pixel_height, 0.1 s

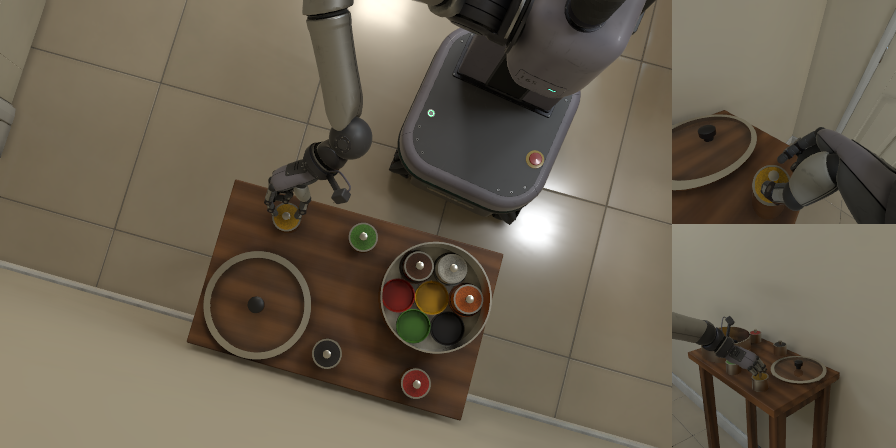R -86 1316 166, -8 79 -61, -99 0 13, 16, tips 12 19 104, 13 60 105, 6 36 62, -8 34 56. Base. Camera 1388, 0 99 11, 100 0 0

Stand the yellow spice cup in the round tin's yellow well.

R286213059500500500494t500503500i500497500m500500499r500500499
